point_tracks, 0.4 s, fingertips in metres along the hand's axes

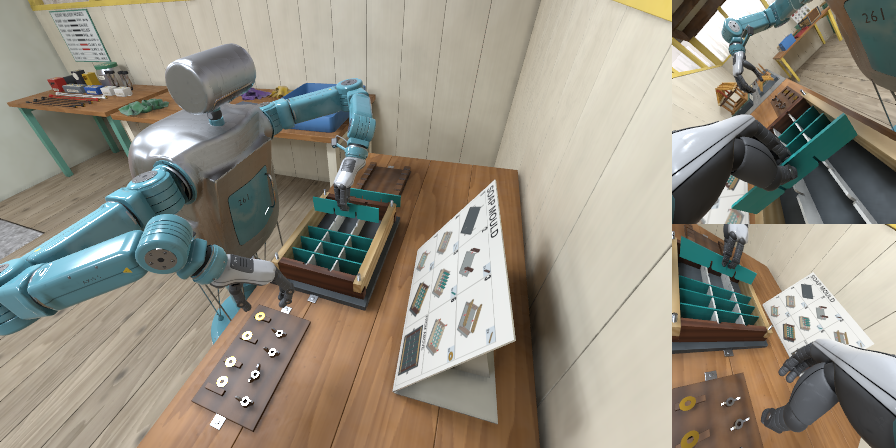R -140 151 607, 7 78 63, 97 -19 13, 52, tips 15 13 124, 21 80 125, 4 80 125. L 25 -55 908, 4 82 56, 38 -53 76, 0, tips 15 -39 124, 20 -53 125, 4 -54 124. Base. Camera 660, -7 -78 -63
0: (248.5, 256.9, 0.532)
1: (244.7, 304.6, 0.602)
2: (281.6, 296.3, 0.612)
3 thumb: (0.015, 0.013, 0.124)
4 index: (0.021, 0.080, 0.125)
5 middle: (0.004, 0.080, 0.125)
10: (342.6, 166.1, 0.840)
11: (344.7, 202.6, 0.916)
12: (342.3, 205.9, 0.900)
13 thumb: (0.015, -0.039, 0.124)
14 index: (0.020, -0.053, 0.125)
15 middle: (0.004, -0.054, 0.124)
base: (0.000, 0.000, 0.000)

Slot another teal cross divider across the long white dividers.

0: (248.3, 256.9, 0.531)
1: (244.5, 304.6, 0.602)
2: (281.5, 296.3, 0.611)
10: (345.6, 170.0, 0.844)
11: (344.8, 205.6, 0.921)
12: (342.6, 209.0, 0.906)
13 thumb: (0.016, -0.051, 0.119)
14 index: (0.020, -0.043, 0.122)
15 middle: (0.004, -0.050, 0.123)
